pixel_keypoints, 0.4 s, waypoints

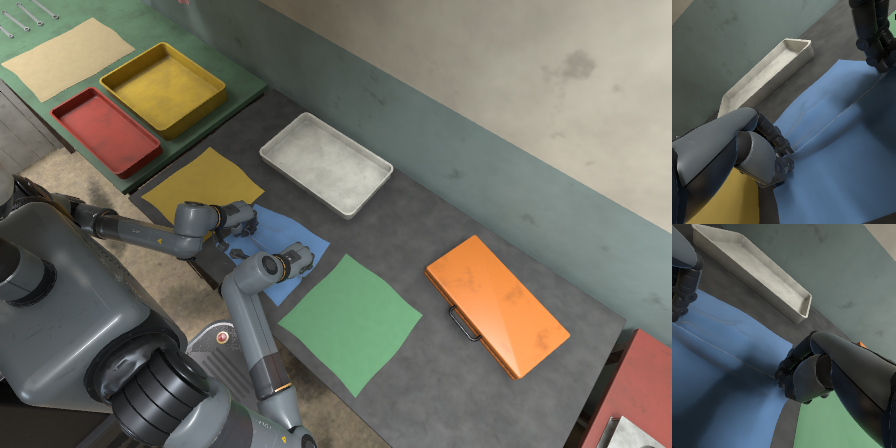R -104 114 1010, 0 47 88, 67 -66 35, 0, tips 18 50 119, 24 56 125, 6 52 122, -14 43 56. L -247 19 1085, 1 48 88, -66 66 -35, 0, tips 17 -37 122, 24 -51 124, 6 -50 123, -14 -43 56. Base. Camera 977, 0 -48 -88

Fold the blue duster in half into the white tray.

R454527474456560476462552477t502517491i499483493m500490495r500500500 L400466475406505476415495479t502482493i499512495m500509496r500500500 B500500499
